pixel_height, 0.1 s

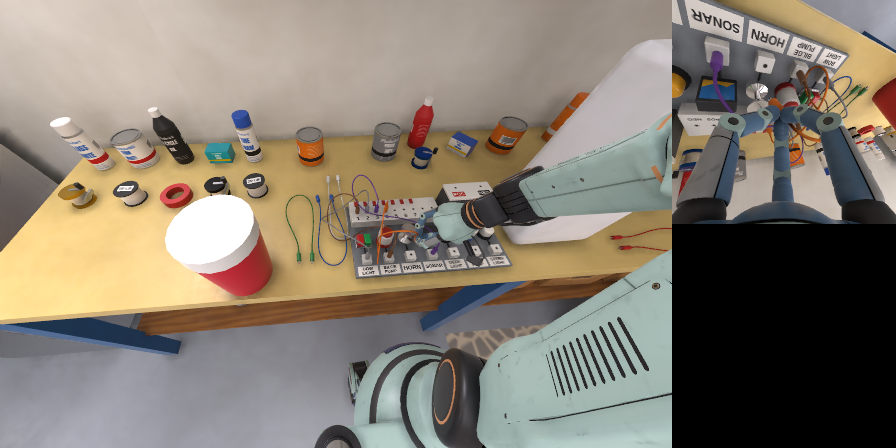R 221 500 315, -38 89 25, -91 -40 5, 3, tips 0 -14 147, 8 -1 143, -7 0 143. Base. Head -5 55. Camera 639, 0 82 57, 100 0 0

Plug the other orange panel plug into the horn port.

R418240113488521516499t500503499i485497491m515496491 B500500500
